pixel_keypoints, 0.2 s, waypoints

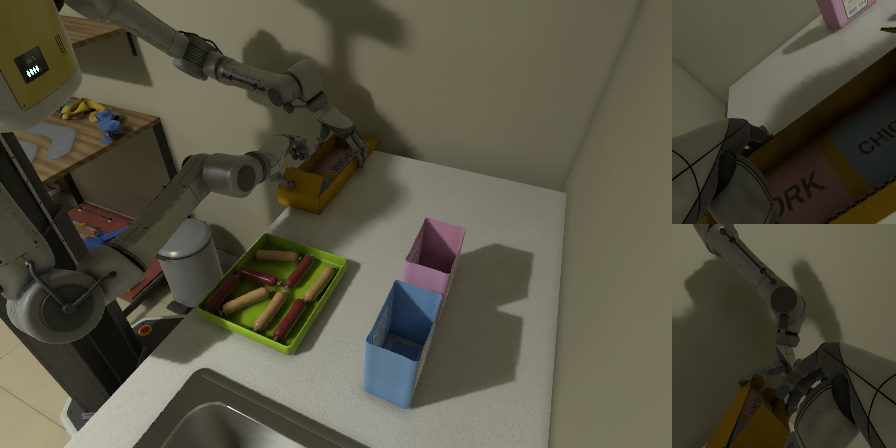R -102 -133 961, 40 30 87, 25 -94 22, 53, tips 13 14 134, 25 83 135, 6 83 135, -11 83 132. L 5 -184 1132, 1 76 65, -90 -27 33, 104, tips 9 10 131, 24 -122 129, 6 -118 132, -11 -118 128. Base. Camera 607, -1 -77 -64

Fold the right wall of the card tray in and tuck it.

R432379508455432509463396507t501508500i500500500m500500501r500500500 L499349506482400504519414507t499489502i501511504m500503501r500500501 B500500500
